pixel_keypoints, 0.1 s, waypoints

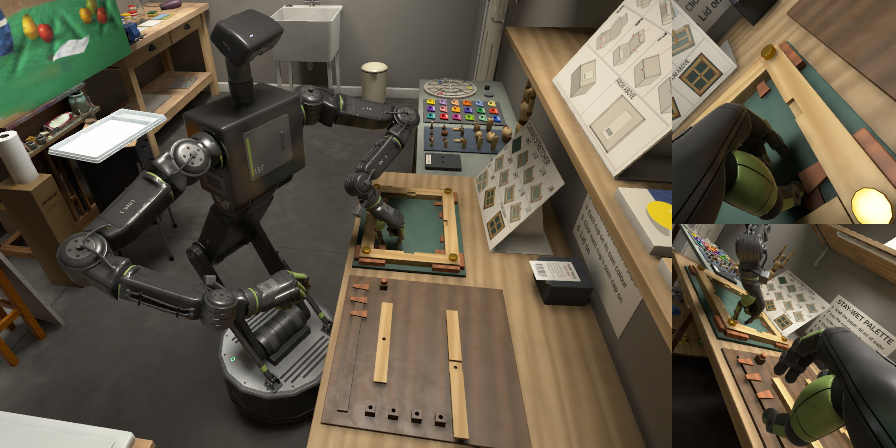R -99 175 1043, 40 46 79, 63 -76 13, 36, tips 15 22 124, 24 72 125, 6 72 125, -10 40 66, -22 39 59. L 169 58 1369, 3 79 62, -98 -12 19, 17, tips 15 -24 124, 15 -70 126, 7 -43 74, -10 -40 66, -21 -39 60. Base. Camera 926, -3 -79 -61

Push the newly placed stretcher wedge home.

R432580500450623500467591500t500500500i500500500m500501500r500500500l500500500 L554480499547525498556527499t500500500i500500500m499500500l499500499 B500500500
